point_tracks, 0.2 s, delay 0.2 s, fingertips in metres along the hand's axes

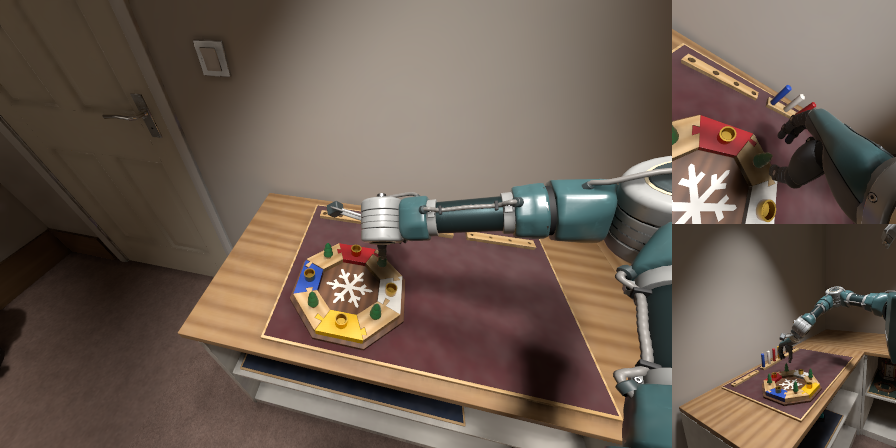R 126 53 641, 8 68 73, 46 -67 58, 42, tips 15 18 125, 24 75 125, 6 75 125, -10 41 64, -22 40 58. Base. Camera 608, 0 -72 -70
0: (390.2, 209.7, 0.554)
1: (382.1, 254.2, 0.623)
2: (390.8, 235.9, 0.659)
3 thumb: (0.015, 0.018, 0.125)
4 index: (0.024, 0.075, 0.125)
5 middle: (0.006, 0.075, 0.125)
6 ring: (-0.010, 0.041, 0.064)
7 little: (-0.022, 0.040, 0.058)
base: (0.000, 0.000, 0.000)

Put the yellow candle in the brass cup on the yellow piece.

0: (423.7, 184.3, 0.572)
1: (411.2, 230.9, 0.639)
2: (418.1, 214.7, 0.676)
3 thumb: (0.015, 0.018, 0.124)
5 middle: (0.006, 0.076, 0.125)
6 ring: (-0.010, 0.041, 0.066)
7 little: (-0.021, 0.040, 0.058)
